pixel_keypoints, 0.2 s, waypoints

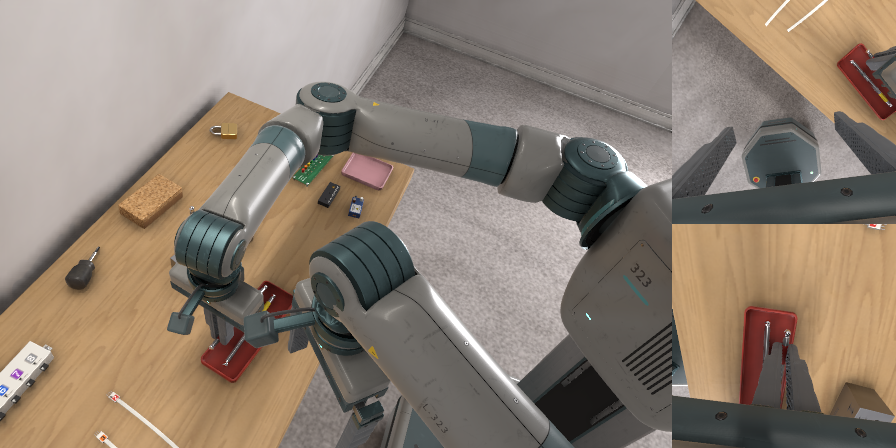R -184 176 862, -12 58 80, -86 -47 21, 7. L -18 204 645, -15 63 76, -43 -74 52, 128. Camera 1689, 16 -63 -76

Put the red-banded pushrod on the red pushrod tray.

R383609502391667502382657501 L499683501460673501511837501
